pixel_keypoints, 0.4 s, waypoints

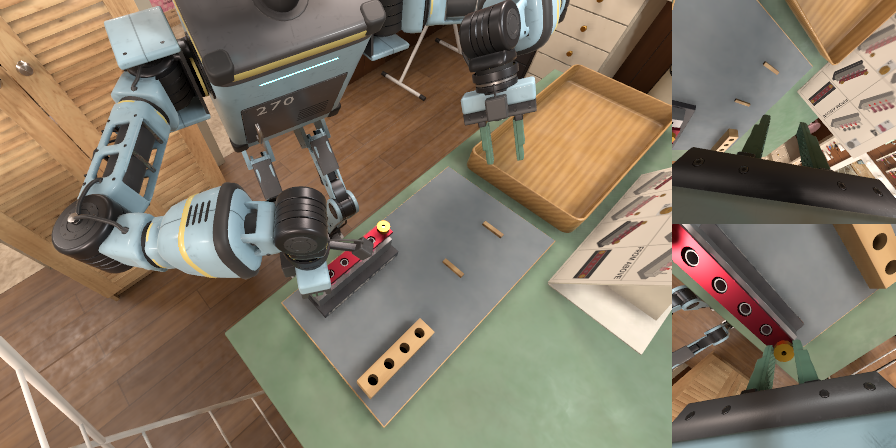R -38 106 629, 4 52 85, 20 83 -52, 26. L 309 -127 630, 32 85 41, 85 -6 -53, 38. Base. Camera 702, -5 -52 -85

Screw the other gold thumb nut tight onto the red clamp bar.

R472539500483578487475590512 L659296499684391500649399500 B500500500
